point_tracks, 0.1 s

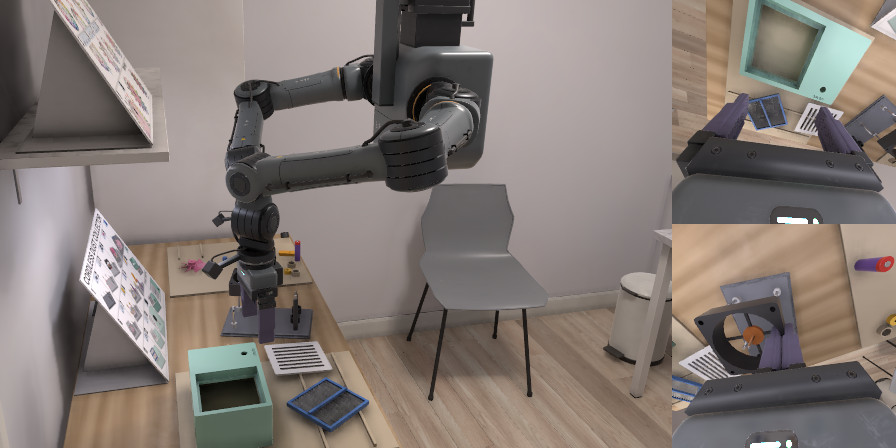R -210 121 1626, -3 93 36, 1 -36 93, 5. L -148 186 1205, -3 93 36, -41 -34 85, 94. Base. Camera 1653, 2 -93 -36
0: (251.4, 226.6, 1.583)
1: (251.7, 272.6, 1.614)
2: (253.0, 268.3, 1.638)
10: (255.5, 263.7, 1.161)
11: (247.9, 307.8, 1.253)
12: (266.3, 336.3, 1.157)
base: (0.000, 0.000, 0.000)

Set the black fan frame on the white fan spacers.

0: (252.4, 233.0, 1.586)
1: (252.8, 278.4, 1.619)
2: (253.9, 274.9, 1.638)
10: (255.4, 263.6, 1.162)
11: (247.7, 307.7, 1.253)
12: (266.0, 336.3, 1.157)
